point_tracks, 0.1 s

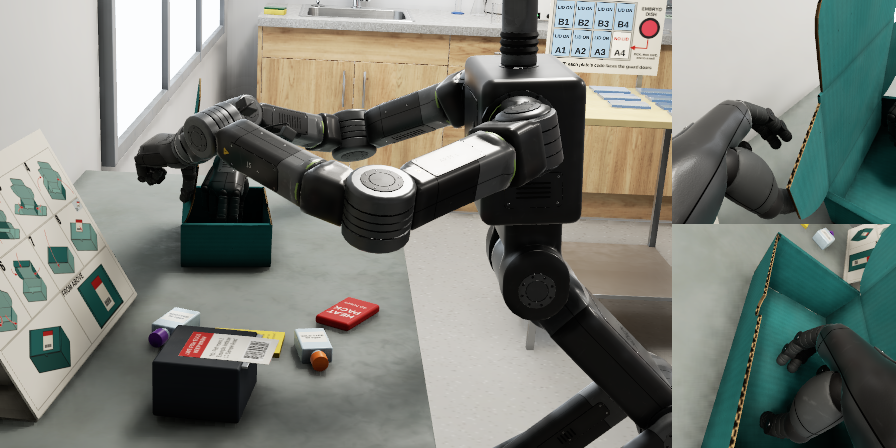R -193 9 1996, -3 95 30, -14 30 -95, 53, tips 15 13 125, 23 81 125, 6 81 125, -10 40 66, -21 39 59. L -277 -64 1770, -11 69 72, 80 49 -34, 52, tips 14 -14 124, 24 -81 126, 6 -80 125, -10 -40 66, -21 -39 59. Base. Camera 1490, 4 -95 -30
0: (232.3, 166.1, 1.960)
1: (236.4, 222.2, 2.031)
2: (227.4, 234.0, 1.962)
3: (0.015, 0.013, 0.125)
4: (0.023, 0.081, 0.125)
5: (0.006, 0.081, 0.125)
6: (-0.010, 0.040, 0.066)
7: (-0.021, 0.039, 0.059)
10: (168.1, 130.2, 1.684)
11: (184.6, 194.6, 1.758)
12: (152.3, 174.2, 1.783)
13: (0.014, -0.014, 0.124)
14: (0.024, -0.081, 0.126)
15: (0.006, -0.080, 0.125)
16: (-0.010, -0.040, 0.066)
17: (-0.021, -0.039, 0.059)
base: (0.000, 0.000, 0.000)

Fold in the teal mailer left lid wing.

0: (232.4, 174.7, 1.965)
1: (237.4, 230.0, 2.038)
2: (228.2, 242.6, 1.967)
3: (0.016, 0.015, 0.124)
4: (0.023, 0.083, 0.126)
5: (0.006, 0.087, 0.127)
7: (-0.021, 0.040, 0.059)
10: (189.4, 134.8, 1.691)
11: (203.9, 194.3, 1.775)
12: (168.2, 174.2, 1.791)
13: (0.015, -0.013, 0.124)
17: (-0.021, -0.039, 0.058)
